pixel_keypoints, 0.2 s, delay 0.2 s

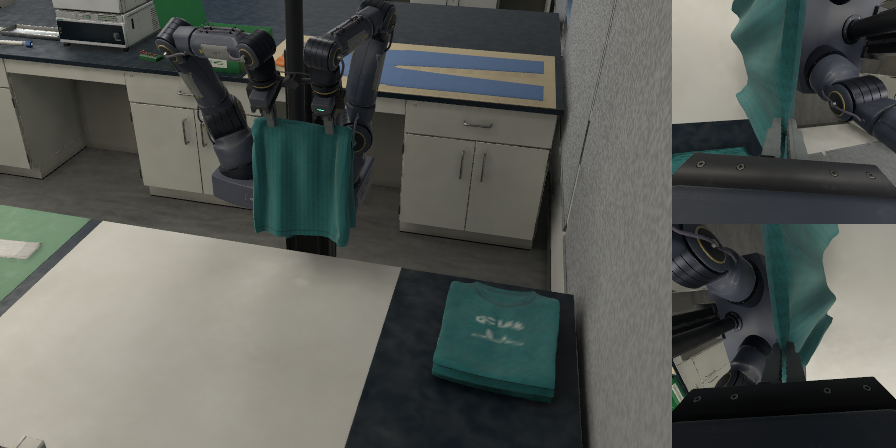R -163 -264 1717, 8 62 78, -25 77 -59, 5. L -14 -241 1683, 8 63 77, 25 -76 60, 7. Base. Camera 1128, 0 -85 -53

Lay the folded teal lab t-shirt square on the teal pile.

R426290500435341499433348501 L488298500493350499491358501 B495525500
